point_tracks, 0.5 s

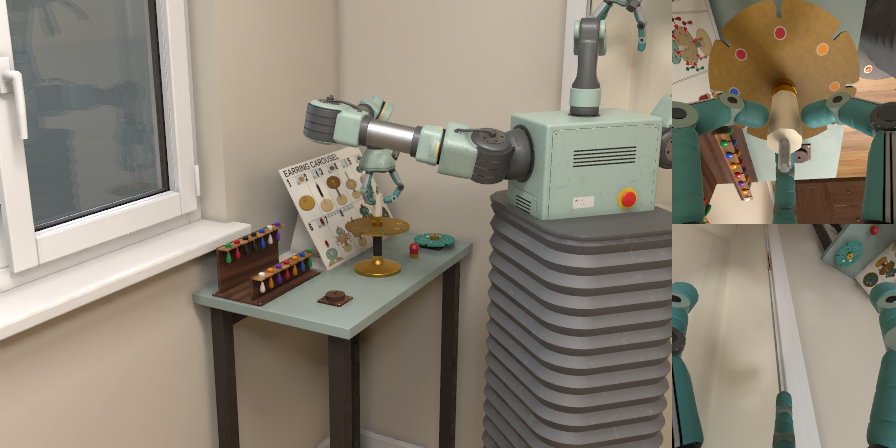R 649 -452 1926, -9 76 64, -84 -40 36, 142, tips 0 -82 147, 71 41 147, -71 41 147. L 109 -55 2130, 1 96 28, 99 2 -11, 30, tips 0 24 132, 20 -11 131, -20 -10 132. Base. Camera 729, -2 -96 -28
0: (623.2, -14.3, 1.848)
1: (640.4, 44.5, 1.897)
2: (574.9, 22.8, 1.955)
3: (0.000, -0.082, 0.147)
4: (0.071, 0.041, 0.147)
5: (-0.071, 0.041, 0.147)
10: (376.2, 157.4, 2.096)
11: (385.7, 202.2, 2.127)
12: (366.7, 202.0, 2.132)
13: (0.000, 0.024, 0.132)
14: (0.020, -0.011, 0.131)
15: (-0.020, -0.010, 0.132)
base: (0.000, 0.000, 0.000)

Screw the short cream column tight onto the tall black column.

0: (623.2, -14.3, 1.848)
1: (640.4, 44.5, 1.896)
2: (574.9, 22.8, 1.955)
10: (376.2, 157.4, 2.096)
11: (378.8, 199.7, 2.154)
12: (373.7, 204.6, 2.106)
14: (0.020, -0.012, 0.132)
15: (-0.021, -0.012, 0.132)
